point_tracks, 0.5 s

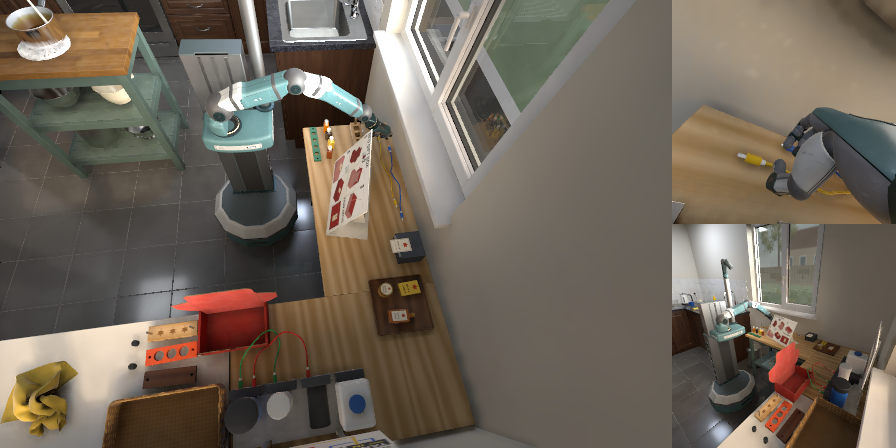R 235 -459 1613, -4 26 97, 99 15 0, 11, tips 17 28 106, 17 65 108, 7 43 74. Base. Camera 2037, 6 -44 -89
0: (383.7, 123.5, 1.497)
1: (376.4, 136.1, 1.613)
2: (382.2, 136.9, 1.613)
3: (0.017, 0.028, 0.106)
4: (0.017, 0.065, 0.108)
5: (0.007, 0.043, 0.074)
base: (0.000, 0.000, 0.000)

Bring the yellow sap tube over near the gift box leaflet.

0: (382.2, 126.3, 1.553)
1: (375.0, 138.7, 1.668)
2: (380.7, 139.3, 1.669)
3: (0.017, 0.028, 0.107)
4: (0.017, 0.066, 0.108)
5: (0.007, 0.044, 0.074)
